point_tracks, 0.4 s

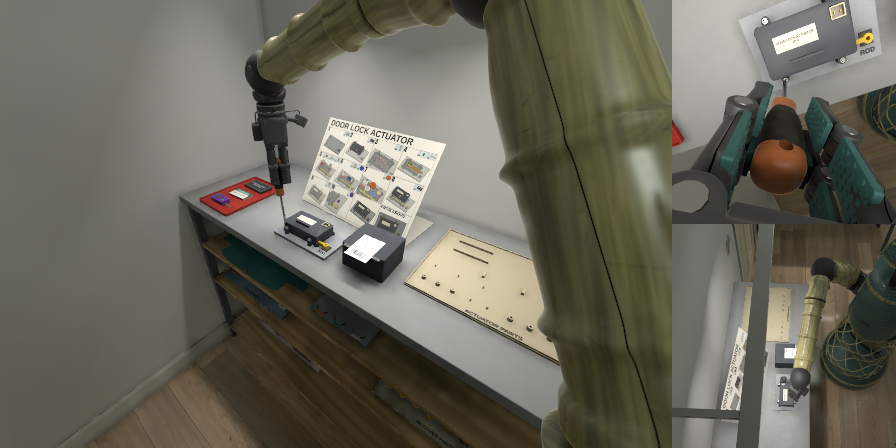R -146 -129 723, 1 83 56, 25 54 -80, 30. Base. Camera 490, 0 -83 -55
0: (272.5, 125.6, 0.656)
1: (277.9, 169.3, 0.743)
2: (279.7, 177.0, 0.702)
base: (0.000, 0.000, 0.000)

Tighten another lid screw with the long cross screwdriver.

0: (271.1, 122.9, 0.653)
1: (274.4, 170.2, 0.724)
2: (280.5, 171.7, 0.715)
